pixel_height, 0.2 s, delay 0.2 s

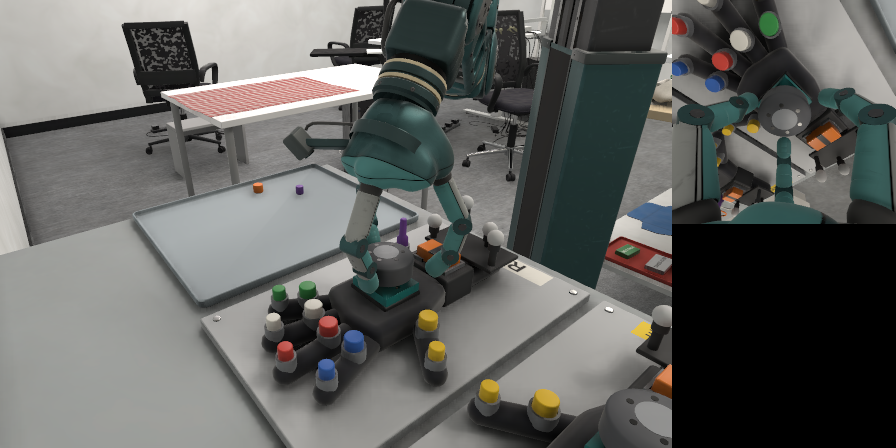R 52 248 388, 0 100 0, 64 0 77, 71, tips 0 -41 153, 43 25 153, -35 20 152. Base. Camera 332, -1 47 88, 100 3 0

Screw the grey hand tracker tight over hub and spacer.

R385258083500493500490t500508500i500500500m507496500 B500500500
